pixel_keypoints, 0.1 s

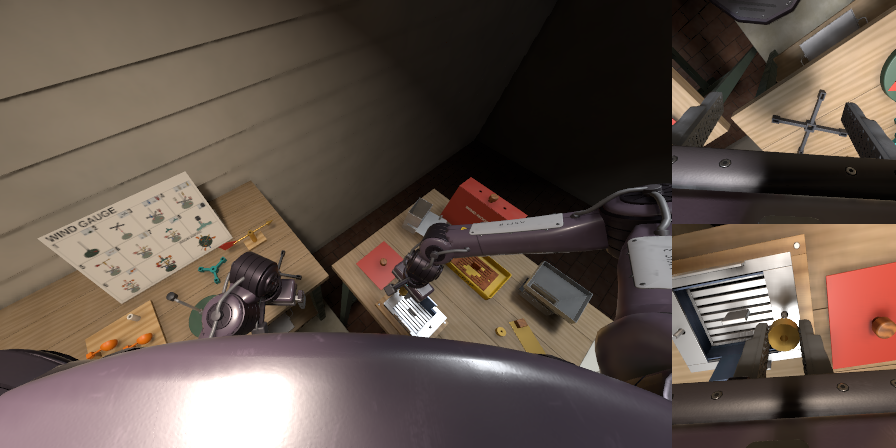R 214 211 736, 0 54 84, -55 -70 45, 27. L -146 202 593, 0 54 84, -100 -1 1, 110. Base. Camera 843, 0 -54 -84

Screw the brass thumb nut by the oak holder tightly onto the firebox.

R575581523568607523561594516 L431595500417616500468617500 B500500500
